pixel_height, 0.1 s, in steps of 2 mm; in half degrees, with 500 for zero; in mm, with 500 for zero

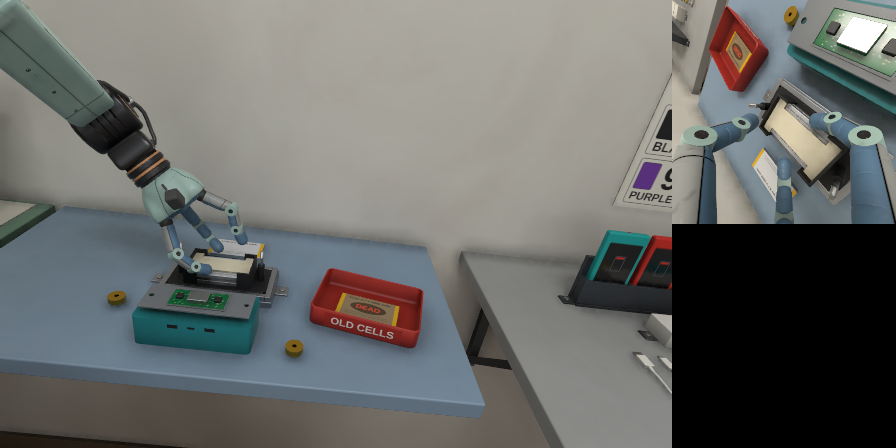R -148 354 588, 65 76 -1, -76 65 1, 66, tips 0 -40 147, 36 20 147, -35 21 146. Camera 1275, 5 44 90, 99 -12 0

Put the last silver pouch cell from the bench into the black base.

R221237468500500500506t500497500i502502500m497501500
